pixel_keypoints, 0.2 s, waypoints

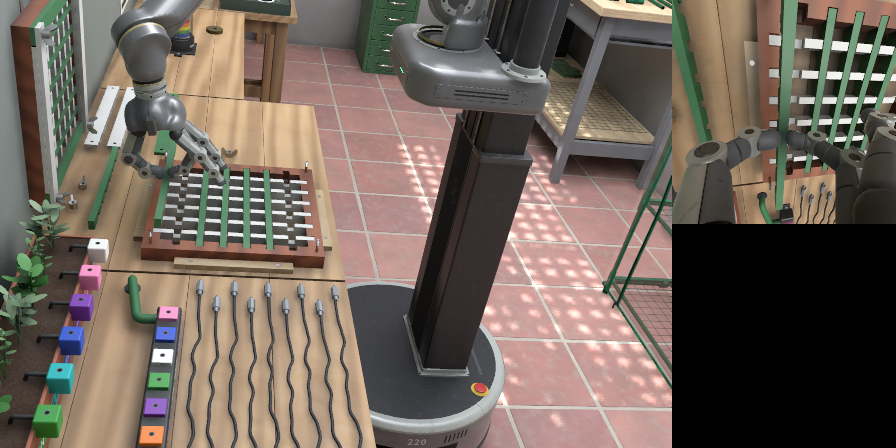R -334 -96 1425, 3 83 56, 100 -8 6, 5, tips 0 -16 158, 30 105 170, 0 12 160, -30 105 171. Base. Camera 1600, 13 -83 -54

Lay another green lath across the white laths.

R334354512340435512350434511t500503499i500500500m500496498
